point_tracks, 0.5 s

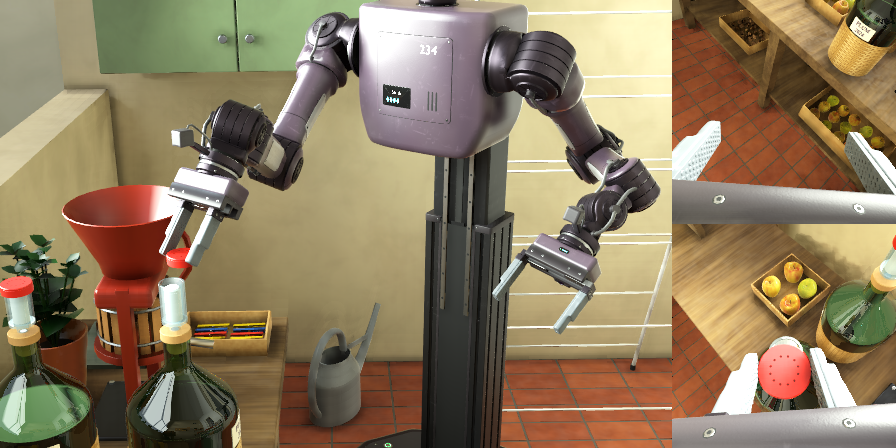R -225 41 1302, -38 90 -21, -79 -20 58, 44. L 313 136 1451, -62 75 -22, -68 -39 62, 110. Base. Camera 940, -1 -94 -35
0: (214.0, 177.8, 1.327)
1: (195.7, 256.4, 1.283)
2: (165.1, 246.7, 1.320)
10: (570.5, 250.9, 1.477)
11: (496.6, 289.8, 1.492)
12: (562.3, 325.5, 1.411)
base: (0.000, 0.000, 0.000)

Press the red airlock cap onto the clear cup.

0: (204.3, 193.3, 1.314)
1: (181.9, 272.3, 1.274)
2: (156.4, 263.2, 1.306)
10: (570.4, 250.5, 1.478)
11: (496.5, 289.3, 1.492)
12: (562.1, 325.0, 1.411)
